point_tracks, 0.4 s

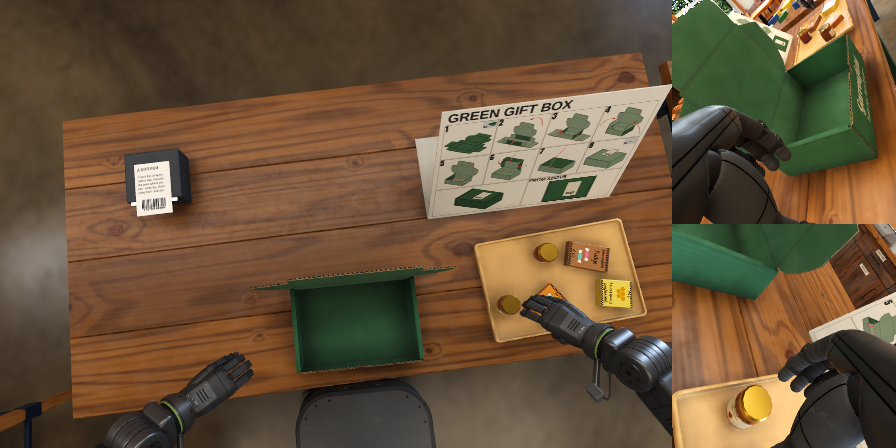R 400 195 926, 1 16 99, -77 -63 10, 60, tips 13 3 105, 18 75 106, 3 76 105, -10 76 102, -23 76 91. L -189 290 875, 15 5 99, -80 60 9, 52, tips 12 -7 105, 18 -72 105, 4 -72 105, -11 -72 102, -23 -74 92. Base. Camera 1851, 0 -16 -99
0: (569.4, 326.2, 0.808)
1: (556.5, 335.9, 0.922)
2: (523.1, 309.3, 0.930)
3: (0.013, 0.003, 0.105)
4: (0.018, 0.075, 0.106)
5: (0.003, 0.076, 0.105)
6: (-0.010, 0.076, 0.102)
7: (-0.023, 0.076, 0.091)
10: (205.4, 400.7, 0.757)
11: (217.4, 390.9, 0.878)
12: (247.8, 368.8, 0.872)
13: (0.012, -0.007, 0.105)
14: (0.018, -0.072, 0.105)
15: (0.004, -0.072, 0.105)
16: (-0.011, -0.072, 0.102)
17: (-0.023, -0.074, 0.092)
base: (0.000, 0.000, 0.000)

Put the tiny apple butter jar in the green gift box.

0: (538.0, 306.4, 0.870)
1: (529.6, 317.7, 0.985)
2: (498.4, 292.9, 0.993)
4: (0.018, 0.076, 0.106)
7: (-0.023, 0.077, 0.091)
10: (205.3, 400.7, 0.757)
11: (217.3, 390.9, 0.879)
12: (247.8, 368.7, 0.872)
15: (0.004, -0.072, 0.106)
17: (-0.023, -0.073, 0.092)
